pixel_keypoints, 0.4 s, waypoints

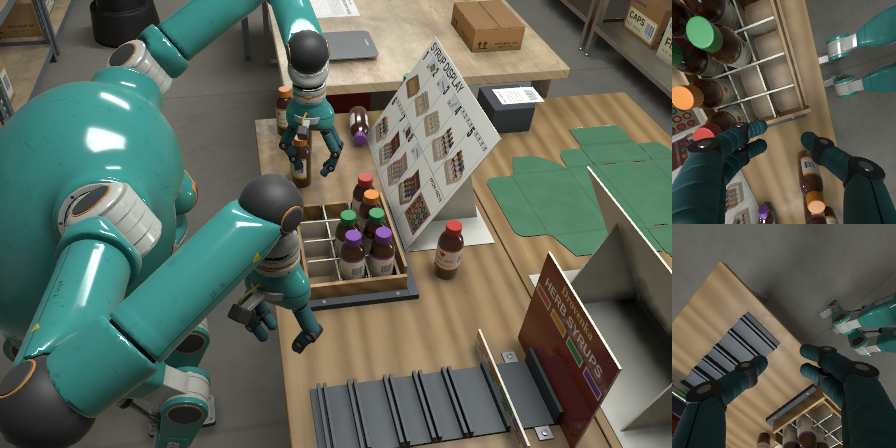R -75 154 820, -1 74 67, -85 -36 38, 35, tips 0 -27 146, 12 25 147, -12 25 146. L -47 -117 1166, 1 76 65, -98 -12 15, 36, tips 0 27 145, 12 -26 147, -12 -26 146. Base. Camera 856, 1 -74 -67

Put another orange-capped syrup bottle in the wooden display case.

R441576500461675501430652499t500500500i500500500m500499500 L455289584447360581468368578t500500500i500500500m500500500 B500500500
